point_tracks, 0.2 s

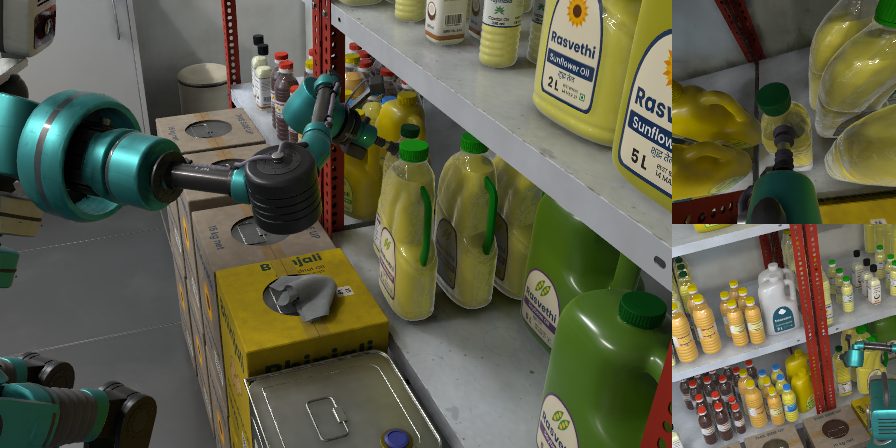R 104 -132 1295, 81 29 50, 33 48 -81, 0. Camera 1442, 0 -86 -51
0: (338.6, 122.7, 1.234)
1: (391.8, 145.3, 1.303)
2: (396.3, 149.8, 1.287)

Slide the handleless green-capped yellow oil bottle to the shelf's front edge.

0: (323.9, 122.5, 1.226)
1: (377.6, 146.4, 1.295)
2: (382.0, 150.9, 1.279)
